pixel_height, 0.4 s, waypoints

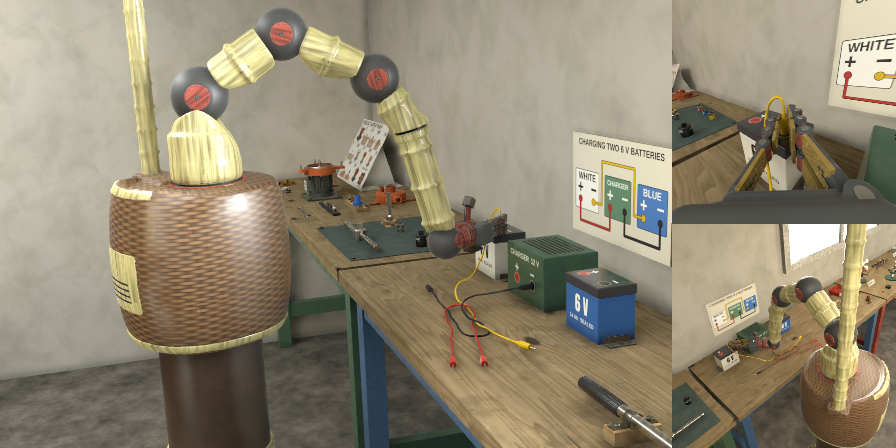R 393 494 2084, 60 5 80, 80 -1 -60, 11. Base. Camera 643, -1 22 98, 100 6 0

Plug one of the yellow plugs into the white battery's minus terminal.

R496228133496500503489 B500500500
